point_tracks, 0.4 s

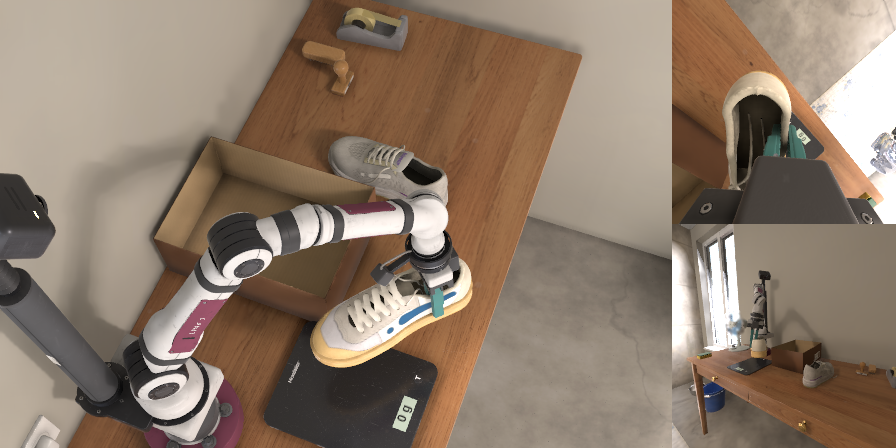R 162 133 1429, 15 61 78, 35 71 -62, 9. Camera 1509, -7 -49 -87
0: (429.6, 262.6, 1.335)
1: (430.7, 297.9, 1.438)
2: (438.0, 311.4, 1.420)

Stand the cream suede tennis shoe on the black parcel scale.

0: (377.1, 296.9, 1.362)
1: (383.0, 329.6, 1.463)
2: (391.8, 336.4, 1.453)
